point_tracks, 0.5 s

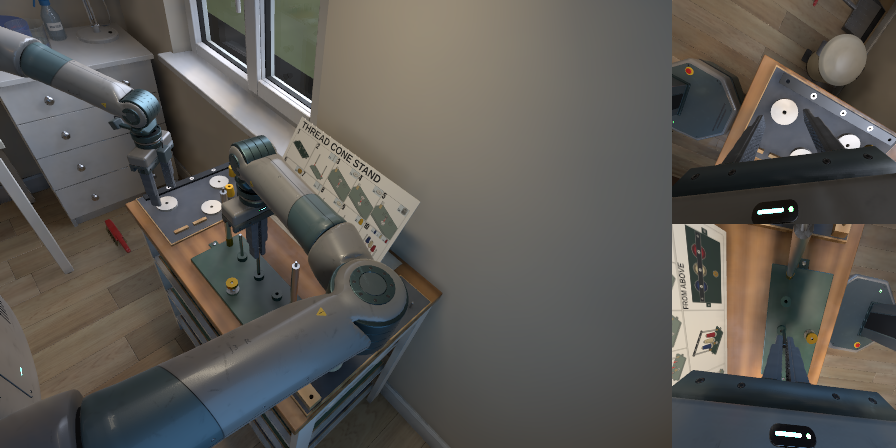R -181 60 838, -13 69 71, -72 43 -54, 7. L -487 -90 1027, -13 68 72, 17 -70 69, 71. Base. Camera 798, 13 -68 -72
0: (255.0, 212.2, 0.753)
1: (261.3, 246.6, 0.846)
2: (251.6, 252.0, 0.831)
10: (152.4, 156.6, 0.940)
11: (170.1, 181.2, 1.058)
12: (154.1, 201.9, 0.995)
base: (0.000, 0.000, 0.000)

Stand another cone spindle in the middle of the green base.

0: (254.8, 213.7, 0.766)
1: (260.0, 247.6, 0.857)
2: (252.8, 251.7, 0.847)
